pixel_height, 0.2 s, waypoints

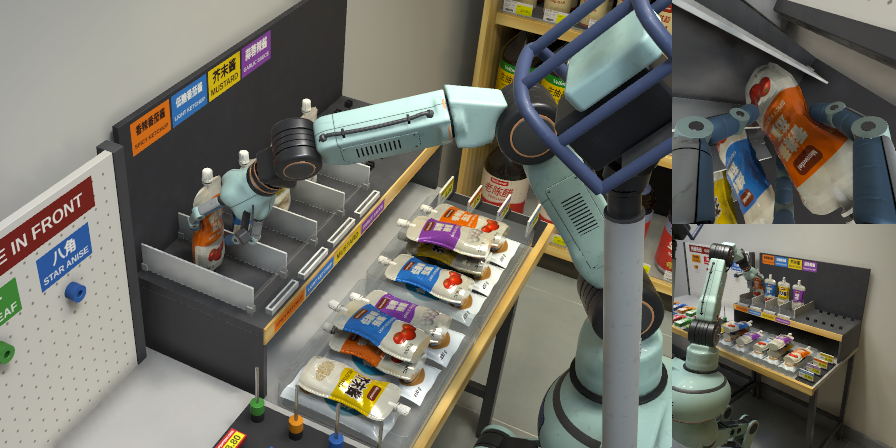R -164 930 1244, -54 79 29, -70 -62 37, 59, tips 0 -37 147, 33 19 147, -33 18 147. Base. Camera 1214, 3 60 80, 100 -4 0

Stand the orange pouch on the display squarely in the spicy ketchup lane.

R217221285500502500485t500500500i495500499m505501499 B500500500
